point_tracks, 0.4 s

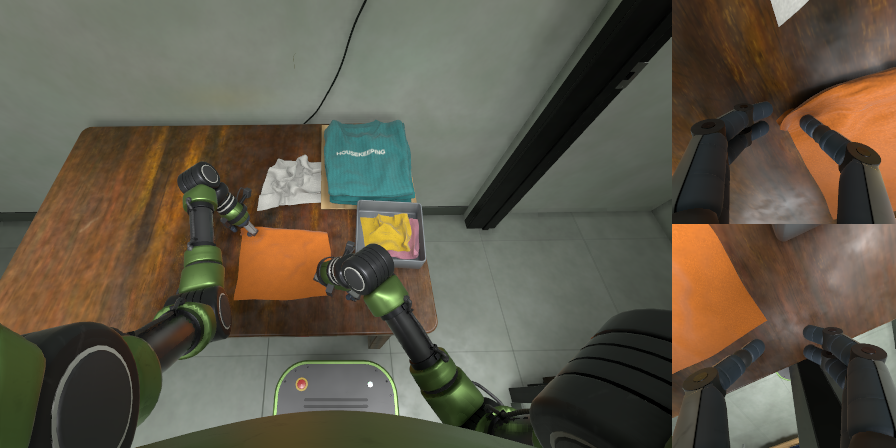R 9 164 780, 8 45 89, 94 27 -22, 40, tips 0 -29 145, 12 28 146, -12 28 147. L -289 17 951, -6 41 91, 87 46 -15, 30, tips 0 25 146, 12 -20 146, -12 -23 147. Base. Head 0 60. Camera 859, 0 -50 -87
0: (335.1, 273.1, 0.673)
1: (327.8, 283.9, 0.786)
2: (349.8, 291.4, 0.773)
3: (0.000, -0.029, 0.145)
4: (0.012, 0.028, 0.146)
5: (-0.012, 0.028, 0.147)
10: (232.1, 211.2, 0.842)
11: (248.4, 232.2, 0.947)
12: (235.1, 224.7, 0.955)
13: (0.000, 0.025, 0.146)
14: (0.012, -0.020, 0.146)
15: (-0.012, -0.023, 0.147)
base: (0.000, 0.000, 0.000)
head: (-0.001, 1.049)

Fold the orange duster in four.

0: (332.2, 271.1, 0.677)
1: (324.3, 282.6, 0.789)
2: (346.7, 288.8, 0.779)
10: (231.4, 211.9, 0.843)
11: (249.3, 233.1, 0.949)
12: (232.8, 224.5, 0.957)
13: (0.000, 0.030, 0.145)
14: (0.012, -0.028, 0.146)
15: (-0.012, -0.029, 0.146)
head: (0.002, 1.049)
